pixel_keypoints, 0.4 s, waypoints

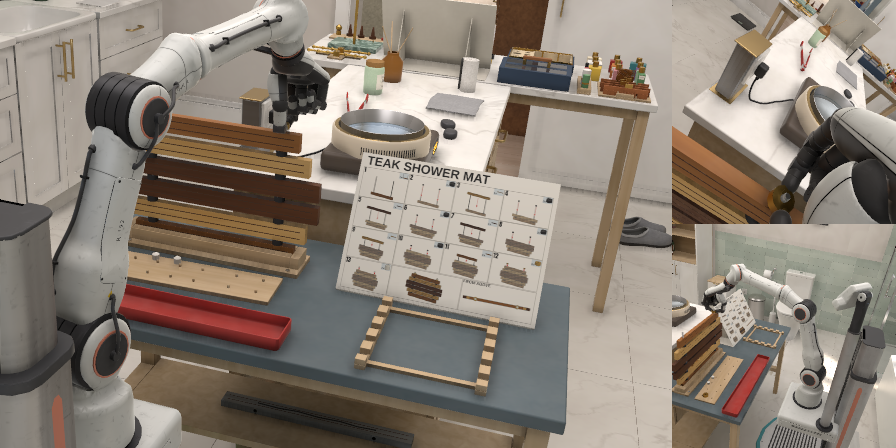R -103 -194 1741, -6 91 40, 26 -37 89, 10, tips 23 44 155, 25 86 156, 9 64 98, -14 59 88, -31 58 79. Base. Camera 856, 7 -91 -41

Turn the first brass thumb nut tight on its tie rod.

R451276500447364498452356502t494496500i507505500m500500500r500500499l500500500 B500500500
